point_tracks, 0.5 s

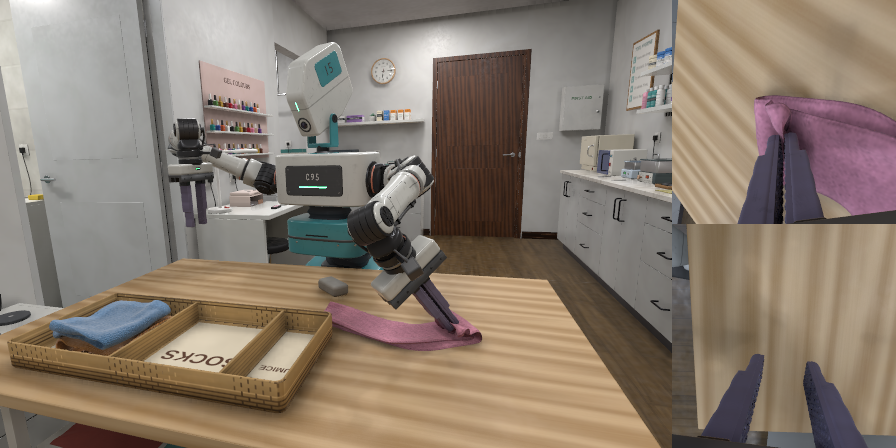R -405 -8 1132, 3 98 19, -39 19 -90, 39. L 212 183 736, 60 71 36, -72 68 -14, 4. Base. Camera 1137, -3 -98 -19
0: (191.5, 178.9, 1.109)
1: (202.7, 218.6, 1.159)
2: (188.1, 222.3, 1.105)
10: (413.7, 277.9, 0.693)
11: (443.0, 324.5, 0.734)
12: (451.5, 315.5, 0.738)
base: (0.000, 0.000, 0.000)

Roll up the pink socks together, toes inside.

0: (191.5, 178.9, 1.109)
1: (202.8, 218.5, 1.159)
2: (188.2, 222.2, 1.105)
10: (409.2, 275.7, 0.689)
11: (434.1, 329.0, 0.728)
12: (456.4, 303.9, 0.736)
